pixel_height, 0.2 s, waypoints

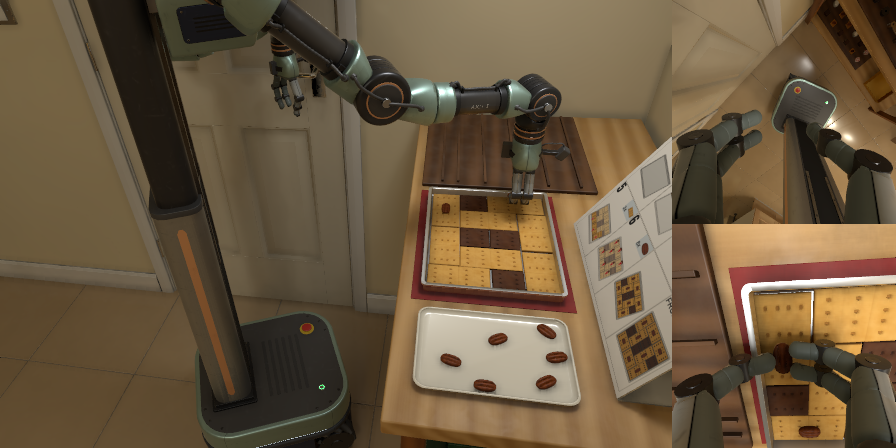R 350 694 936, 0 100 3, -18 3 -98, 12, tips 0 -17 130, 12 13 130, -12 13 131. L -161 632 1308, 0 100 0, 55 0 -83, 45, tips 0 32 145, 12 -30 146, -12 -30 146. Base. Camera 728, -4 62 78, 100 6 0

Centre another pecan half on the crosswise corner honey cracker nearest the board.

R516200023510501498497t500501499i500499499m500499500 L290105097500500500501i500500500m500500500 B500500500
